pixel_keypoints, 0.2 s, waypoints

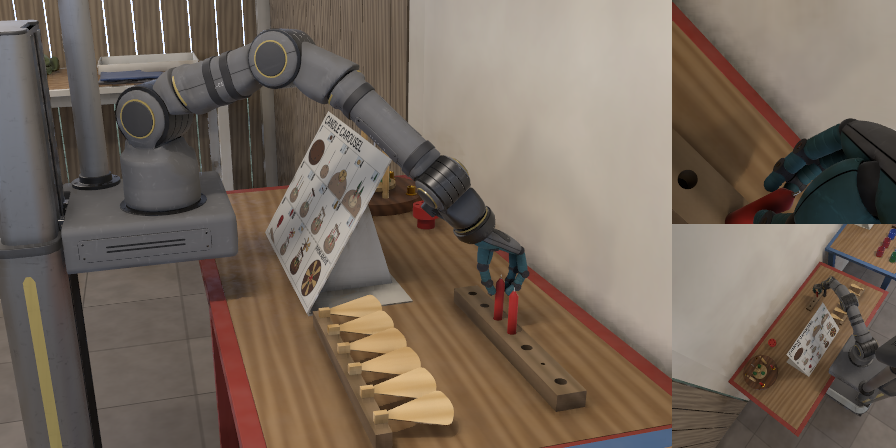R 260 102 1230, 2 94 34, 97 -10 22, 13, tips 13 27 104, 20 54 105, 6 53 105. Base. Camera 594, -2 -94 -34

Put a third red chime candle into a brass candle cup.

R665488500653596500669592500t500501501i500494501m500497501 B500499500
